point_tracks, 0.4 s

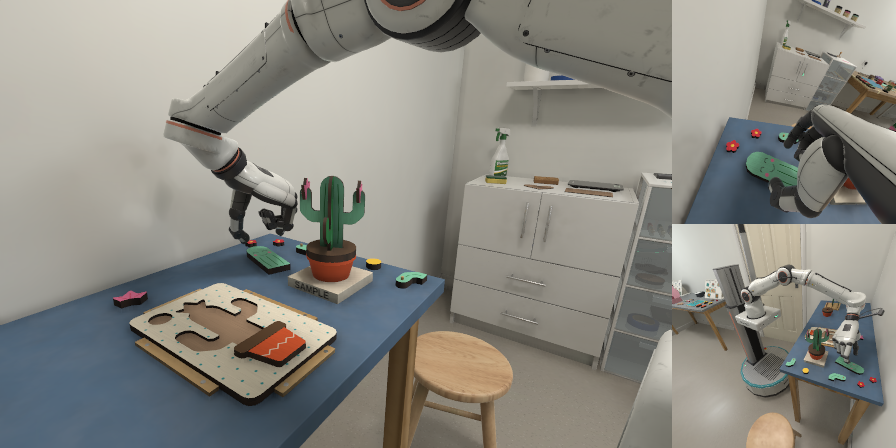R -161 23 806, -14 84 53, 83 -19 52, 39, tips 21 25 167, 22 108 169, 9 62 106, -14 57 94, -30 55 85. Base. Camera 319, 2 -96 -28
0: (264.1, 184.7, 0.743)
1: (249.2, 236.3, 0.790)
2: (274.2, 230.8, 0.821)
3: (0.021, 0.025, 0.167)
4: (0.022, 0.108, 0.169)
5: (0.009, 0.062, 0.106)
6: (-0.014, 0.057, 0.094)
7: (-0.030, 0.055, 0.085)
base: (0.000, 0.000, 0.000)

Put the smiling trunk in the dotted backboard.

0: (264.7, 190.0, 0.746)
1: (250.3, 241.1, 0.794)
2: (275.3, 235.3, 0.825)
3: (0.022, 0.025, 0.167)
4: (0.022, 0.109, 0.169)
6: (-0.014, 0.058, 0.093)
